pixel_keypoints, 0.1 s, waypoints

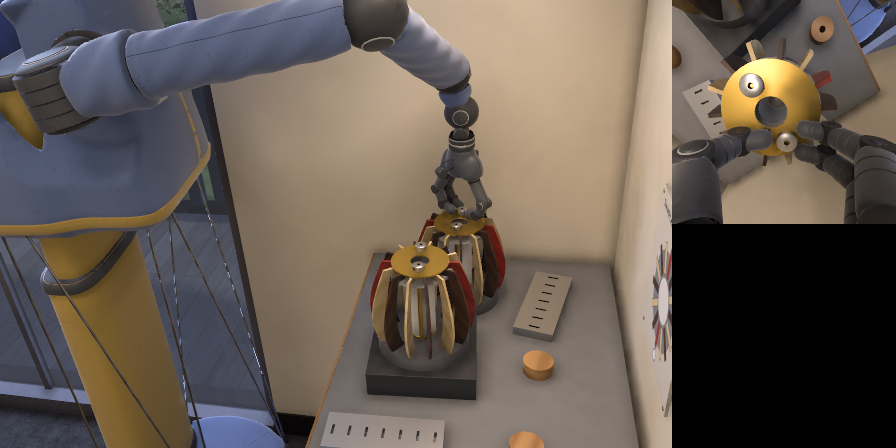R 307 -25 1674, 10 86 51, -61 -35 71, 25, tips 0 -25 158, 15 23 160, -15 23 160. Base. Camera 1071, -10 -86 -51

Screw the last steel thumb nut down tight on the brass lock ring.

R624417501629487503619479499t500503500i500495500m500494500 B500500500
